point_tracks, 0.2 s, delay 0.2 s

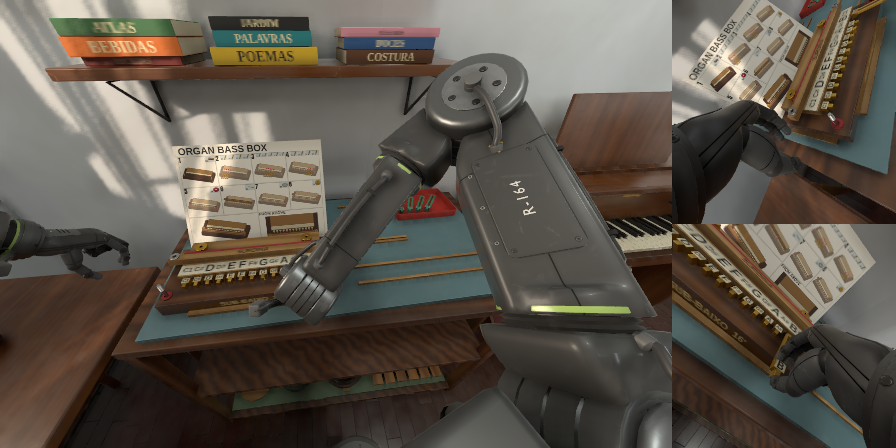R -65 152 486, -1 73 68, -15 -67 73, 19, tips 12 25 104, 20 56 105, 5 56 105, -9 36 47, -18 35 43. L -468 89 463, 0 76 65, -49 56 -67, 32, tips 12 -17 104, 20 -62 105, 5 -61 105, -8 -34 55, -18 -32 50. Base. Head -24 40. Camera 520, 0 -77 -64
0: (299.8, 258.2, 0.404)
1: (305.5, 301.4, 0.471)
2: (304.6, 285.1, 0.500)
3: (0.012, 0.025, 0.104)
4: (0.020, 0.056, 0.105)
5: (0.005, 0.056, 0.105)
6: (-0.009, 0.036, 0.047)
7: (-0.018, 0.035, 0.043)
10: (63.8, 221.6, 0.386)
11: (93.9, 275.1, 0.446)
12: (123.0, 257.8, 0.481)
13: (0.012, -0.017, 0.104)
14: (0.020, -0.062, 0.105)
15: (0.005, -0.061, 0.105)
16: (-0.008, -0.034, 0.055)
17: (-0.018, -0.032, 0.050)
base: (0.000, 0.000, 0.000)
head: (-0.418, 0.697)

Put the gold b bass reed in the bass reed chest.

0: (299.4, 258.5, 0.426)
1: (305.4, 299.5, 0.492)
2: (304.9, 290.1, 0.511)
3: (0.014, 0.040, 0.100)
4: (0.019, 0.050, 0.103)
5: (0.005, 0.049, 0.102)
7: (-0.018, 0.034, 0.043)
10: (64.0, 221.6, 0.386)
11: (94.0, 275.0, 0.446)
12: (123.0, 257.8, 0.481)
15: (0.005, -0.060, 0.105)
17: (-0.017, -0.032, 0.049)
head: (-0.416, 0.697)
